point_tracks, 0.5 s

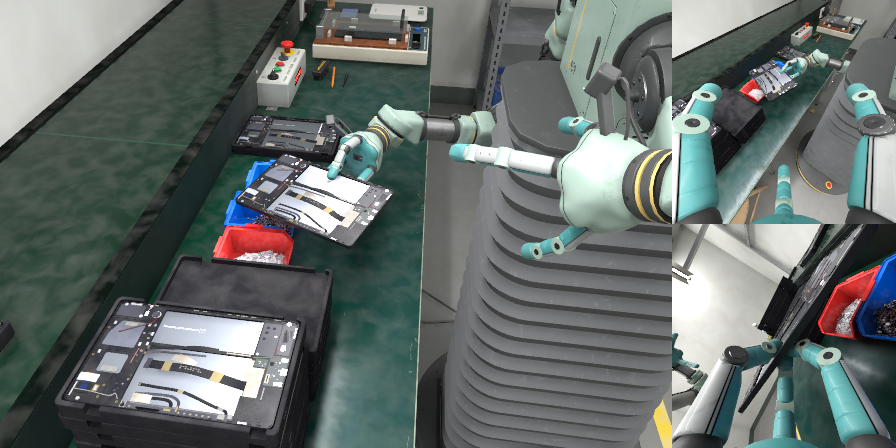R -5 -84 1082, -52 52 -68, -1 79 62, 0, tips 0 -9 146, 6 5 145, -5 5 146. L 198 -50 617, -39 -12 91, 69 -70 21, 142, tips 0 82 147, 71 -41 147, -71 -41 147. Camera 762, 1 -79 -62
0: (363.4, 149.5, 1.163)
1: (332.1, 173.4, 1.076)
2: (332.0, 182.3, 1.088)
3: (0.000, -0.009, 0.146)
4: (0.006, 0.005, 0.145)
5: (-0.005, 0.005, 0.146)
10: (616.4, 182.3, 0.507)
11: (568.1, 125.4, 0.633)
12: (473.3, 229.8, 0.600)
13: (0.000, 0.082, 0.147)
14: (0.071, -0.041, 0.147)
15: (-0.071, -0.041, 0.147)

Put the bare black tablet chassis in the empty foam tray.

0: (301.0, 173.5, 1.075)
1: (281.3, 201.5, 0.970)
2: (282.4, 221.3, 0.996)
3: (0.000, 0.014, 0.131)
4: (-0.018, -0.011, 0.124)
5: (0.020, -0.011, 0.124)
10: (616.8, 182.3, 0.507)
11: (568.3, 125.5, 0.633)
12: (473.5, 229.8, 0.600)
